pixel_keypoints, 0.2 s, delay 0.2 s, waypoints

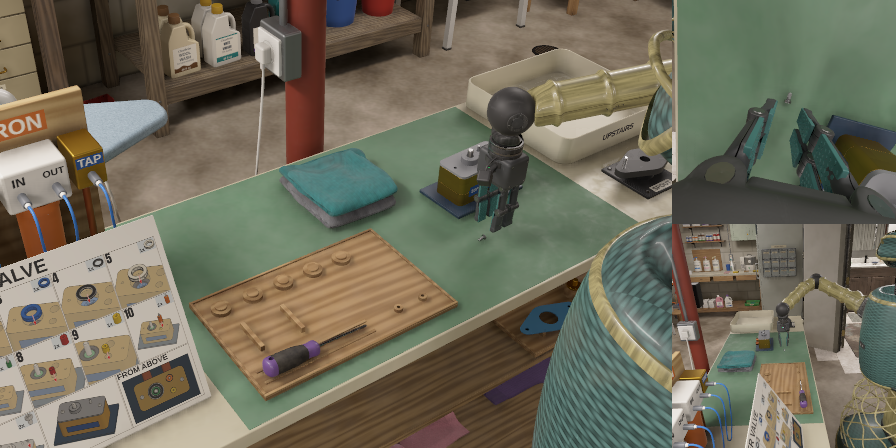R 308 -18 1687, -2 80 61, -59 -50 63, 30. Base. Camera 1043, 3 -80 -60

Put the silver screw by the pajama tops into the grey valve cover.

R664423508663506510648491506 B500500500
